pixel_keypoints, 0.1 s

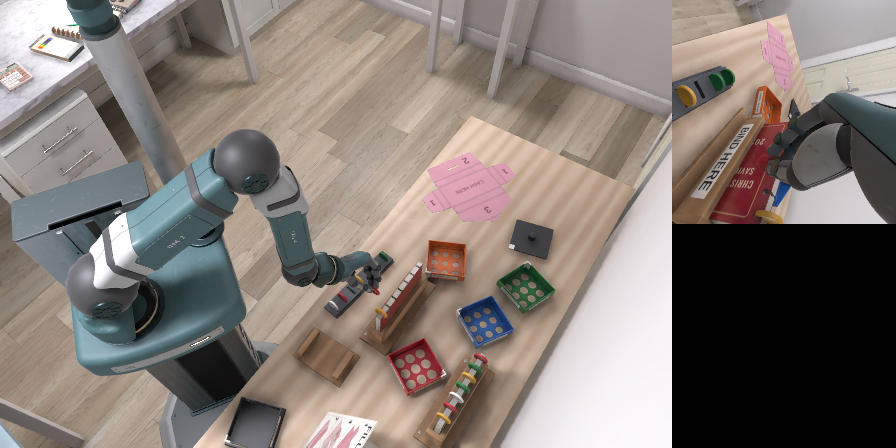R 83 148 1249, 49 68 55, 60 -72 35, 0, tips 15 39 124, 24 55 125, 7 54 125. Base. Camera 1285, -7 -55 -83

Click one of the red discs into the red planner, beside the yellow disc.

R516551482543605475546598473t502518493i498492496m499491495 B500500500
